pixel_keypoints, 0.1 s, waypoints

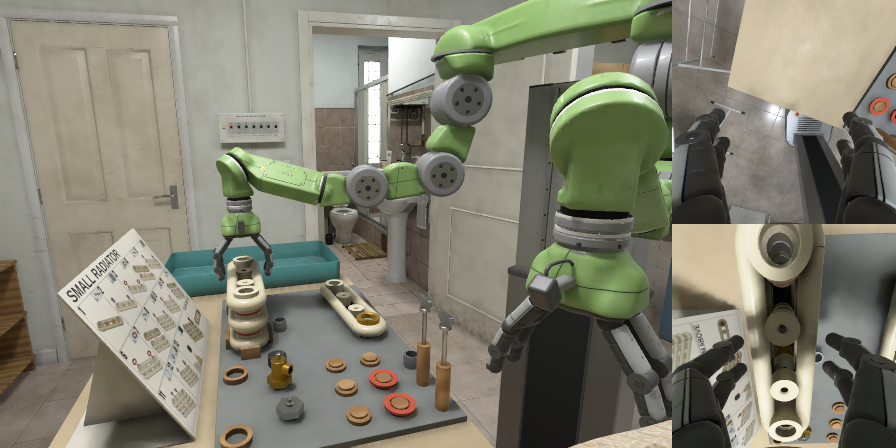R -226 115 967, 3 98 21, 97 -8 24, 91, tips 18 -53 147, 18 55 147, -18 55 147, -18 -54 147. L 236 164 391, 2 98 21, -57 -16 81, 126, tips 18 74 147, 18 -74 147, -18 -74 147, -18 74 147. Base. Camera 458, -2 -98 -21

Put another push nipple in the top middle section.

R419473516405544530438542502t500510500i500481500m500481500r500520500 L748573499668696499825807499 B500501500
